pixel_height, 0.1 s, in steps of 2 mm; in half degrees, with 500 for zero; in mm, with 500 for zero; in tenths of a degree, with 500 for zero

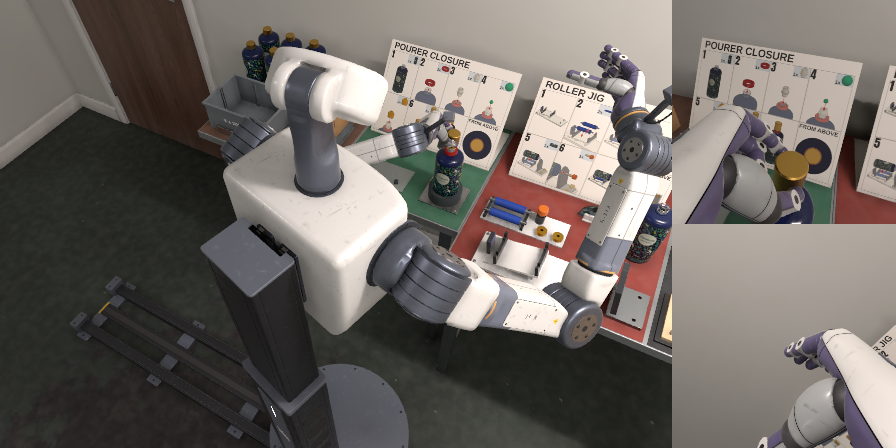R 449 619 867, -63 -13 77, 77 5 64, 96, tips 15 -12 123, 21 106 124, 4 106 125, -13 107 122, -28 104 102. L 251 972 1069, 66 73 17, 8 15 -99, 18, tips 14 -24 124, 16 -68 125, 7 -45 63, -10 -43 56, -22 -41 51. Base. Camera 2012, -5 78 63, 100 6 0

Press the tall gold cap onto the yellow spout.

R591063696 L451136520498500500485t502484496i501515496m500501500r500500500l500500500
